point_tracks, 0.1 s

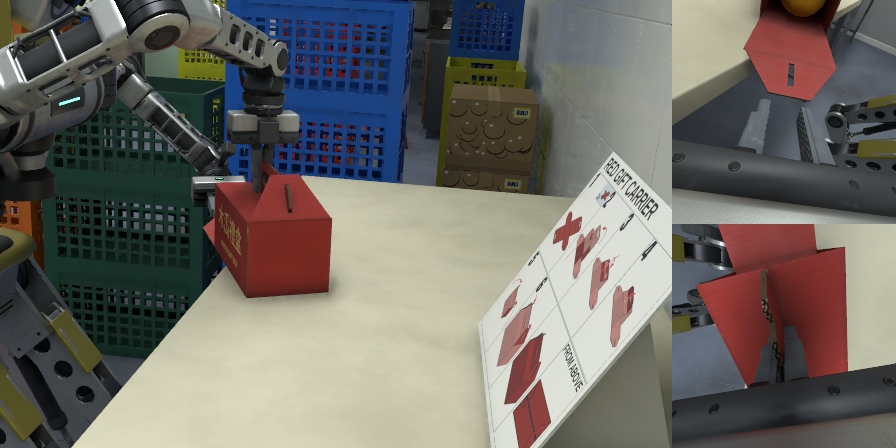R -124 -66 1412, -5 96 28, 95 -4 32, 4. L -217 -12 1701, 27 59 -76, -95 4 -31, 30. Base. Camera 1266, 5 -96 -28
0: (262.3, 111.7, 1.378)
1: (253.2, 183.7, 1.408)
2: (267.2, 183.3, 1.415)
10: (216.6, 184.0, 1.793)
11: (214.3, 217.5, 1.693)
12: (238.9, 216.5, 1.709)
base: (0.000, 0.000, 0.000)

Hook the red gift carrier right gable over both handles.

0: (262.4, 111.1, 1.378)
1: (254.3, 183.1, 1.408)
2: (266.0, 182.8, 1.415)
10: (219.5, 184.1, 1.757)
11: (219.9, 218.9, 1.660)
12: (240.2, 218.0, 1.673)
